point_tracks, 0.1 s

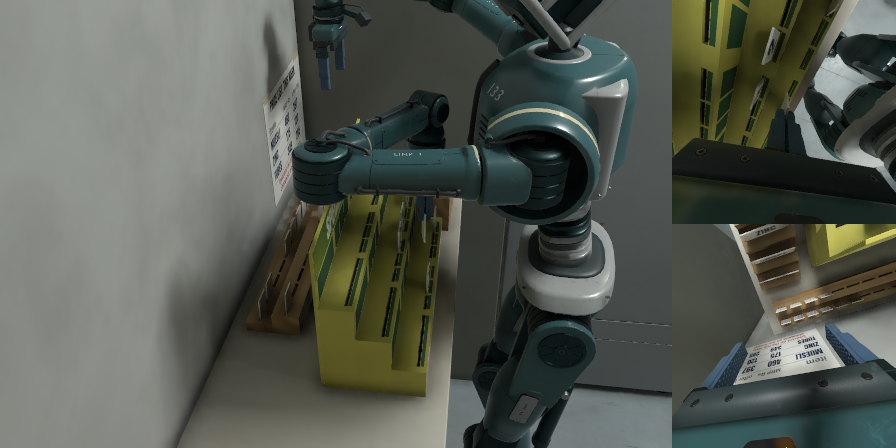R -7 -339 1533, 6 83 55, -27 55 -79, 110. L 170 -21 1309, 3 88 48, 100 -3 -2, 2. Base. Camera 922, -6 -83 -56
0: (328.4, 19.8, 1.467)
1: (339.6, 62.4, 1.585)
2: (323.8, 84.0, 1.482)
10: (425.1, 154.2, 1.251)
11: (428.9, 211.9, 1.308)
12: (417.6, 212.1, 1.309)
base: (0.000, 0.000, 0.000)

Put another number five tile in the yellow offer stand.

0: (328.4, 19.9, 1.467)
1: (339.5, 62.5, 1.584)
2: (323.8, 84.0, 1.482)
10: (431.1, 177.8, 1.278)
11: (434.1, 233.9, 1.333)
12: (423.9, 233.4, 1.336)
